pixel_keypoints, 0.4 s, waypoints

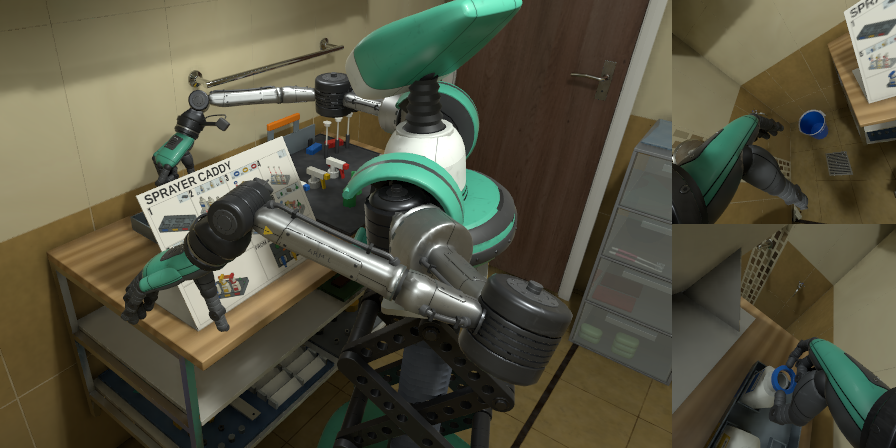R -387 -82 1370, -2 86 52, -61 40 -69, 23, tips 16 21 107, 17 72 108, 6 44 64, -10 41 58, -22 41 52. L -212 126 771, -3 86 52, 96 17 -22, 96, tips 15 12 123, 21 -106 124, 4 -106 125, -12 -107 122, -28 -104 102. Base. Camera 797, 4 -85 -52

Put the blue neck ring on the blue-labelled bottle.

R338392508348456504339462512t500503499i501495499m500500500r500500500l500500500 L337525500 B500500500
